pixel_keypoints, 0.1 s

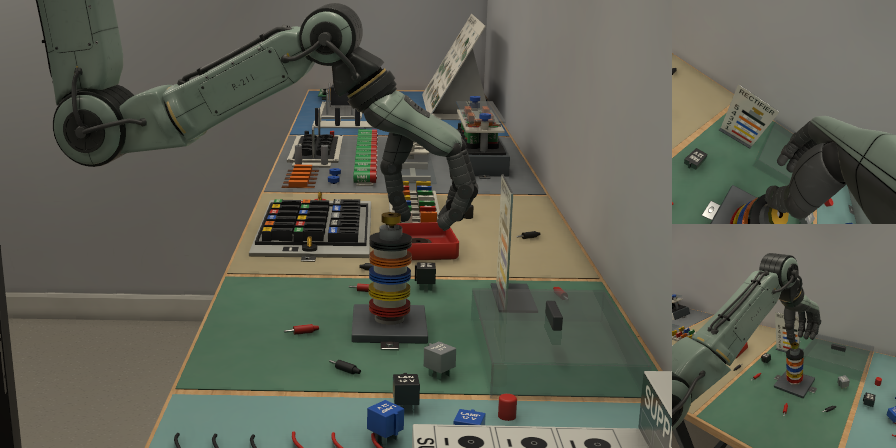R 117 -17 1285, -1 96 29, 99 5 -13, 36, tips 23 28 149, 27 83 150, 5 83 150, -17 84 146. Camera 515, 0 -96 -29

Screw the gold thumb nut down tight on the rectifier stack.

R585350482563486481602487484t496502500i500501500m500500500r500500500
